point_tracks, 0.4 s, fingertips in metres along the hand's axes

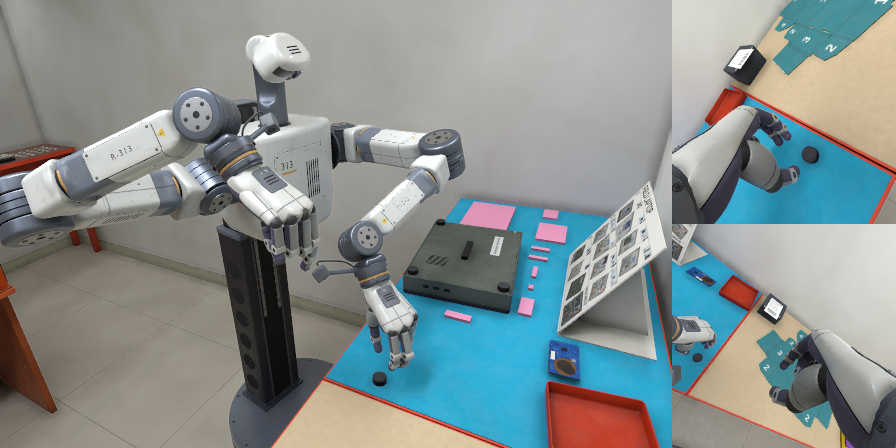R -62 49 605, 5 91 41, 86 17 -49, 15, tips 15 25 125, 15 68 125, 6 43 74, -10 41 66, -22 39 60. L 97 250 816, 5 91 41, -53 -33 78, 37, tips 15 -20 124, 24 -73 125, 6 -73 125, -10 -41 66, -21 -39 59. Base. Camera 628, -5 -91 -41
0: (282.9, 177.0, 0.556)
1: (281.6, 255.0, 0.614)
2: (301.6, 260.3, 0.597)
3 thumb: (0.015, 0.025, 0.125)
4 index: (0.015, 0.068, 0.125)
5 middle: (0.006, 0.043, 0.074)
6 ring: (-0.010, 0.041, 0.066)
7 little: (-0.022, 0.039, 0.060)
10: (386.1, 301.3, 0.767)
11: (376.9, 345.3, 0.839)
12: (395.5, 362.3, 0.794)
13 thumb: (0.015, -0.020, 0.124)
14 index: (0.024, -0.073, 0.125)
15 middle: (0.006, -0.073, 0.125)
16 ring: (-0.010, -0.041, 0.066)
17 little: (-0.021, -0.039, 0.059)
base: (0.000, 0.000, 0.000)

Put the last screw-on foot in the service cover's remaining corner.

0: (283.3, 177.1, 0.556)
1: (281.8, 255.1, 0.614)
2: (301.9, 260.3, 0.597)
3 thumb: (0.015, 0.026, 0.125)
5 middle: (0.006, 0.043, 0.075)
7 little: (-0.021, 0.039, 0.060)
10: (379.8, 323.2, 0.776)
11: (371.3, 364.6, 0.849)
12: (388.8, 382.8, 0.803)
13 thumb: (0.015, -0.021, 0.124)
